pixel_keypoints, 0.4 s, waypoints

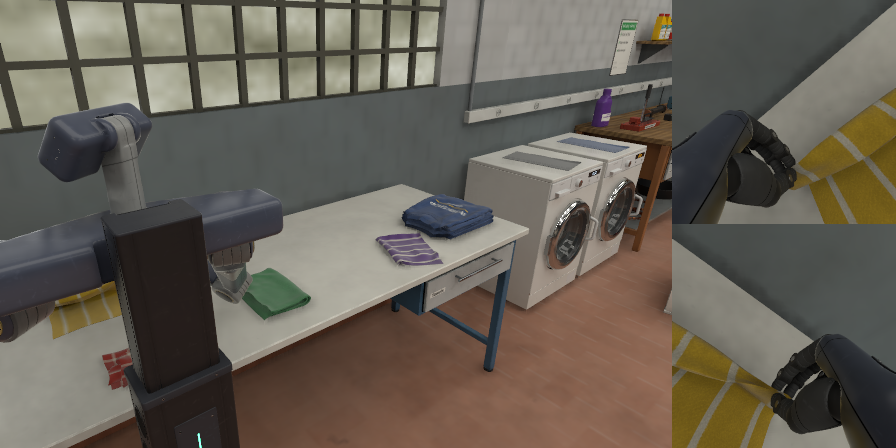R -649 145 1478, -9 85 51, -55 -47 69, 0, tips 16 42 122, 21 57 125, 4 58 125, -13 52 121, -28 54 110. L -847 202 1348, -9 86 51, 55 47 -69, 0, tips 16 -44 122, 20 -59 125, 4 -58 125, -12 -53 121, -27 -54 109. Base. Camera 1611, 0 -92 -40

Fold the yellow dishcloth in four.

R296528495301575499301572495t500510497i499492497m500497499r500501500l500500500 L206562494216614496215608496t501489496i500509497m500504498r500500500l500500500
